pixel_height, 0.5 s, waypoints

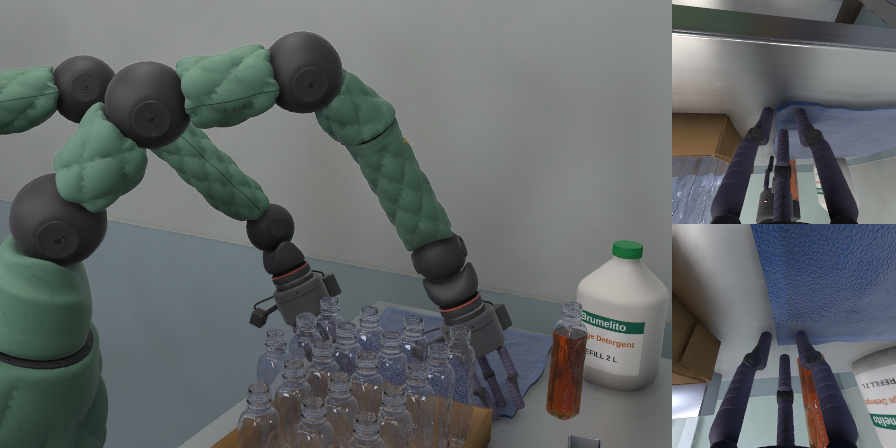R 258 600 1145, 42 90 -13, -5 17 98, 33. L 4 600 1270, 42 90 -13, -5 17 98, 30. Camera 621, 0 28 96, 100 -2 0

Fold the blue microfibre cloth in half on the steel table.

R501402014500500500468 L332364014500500500470
